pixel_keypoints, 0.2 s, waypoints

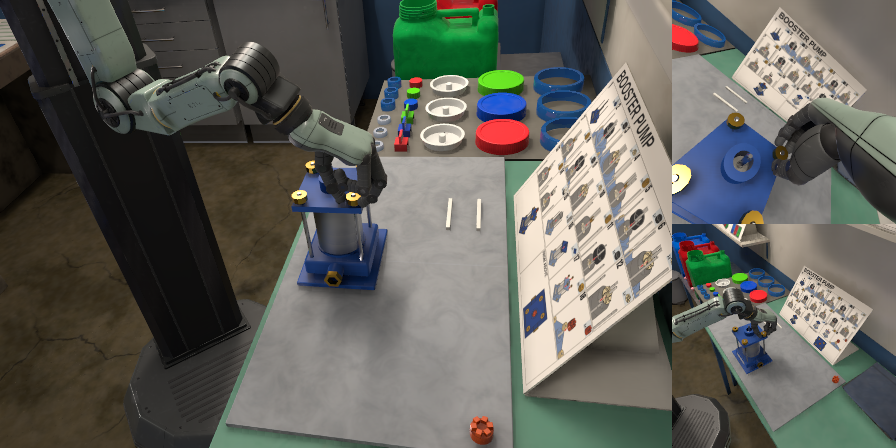R 27 -51 947, 13 78 61, 98 0 -20, 21, tips 19 36 148, 31 76 150, 8 75 150, -13 48 80. Base. Camera 1548, -13 -78 -61

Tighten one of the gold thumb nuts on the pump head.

R507360501508452501522454501t500502500i500497499m500496499r500501500
